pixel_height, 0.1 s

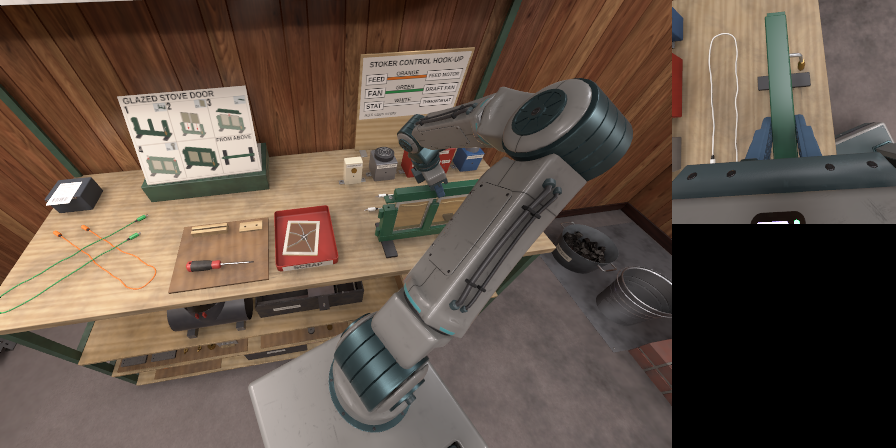R 301 556 599, 50 86 8, 16 0 -99, 26. Base. Head -28 50. Camera 777, 0 77 64, 100 0 0

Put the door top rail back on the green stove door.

R437189219500500498474 B500500500
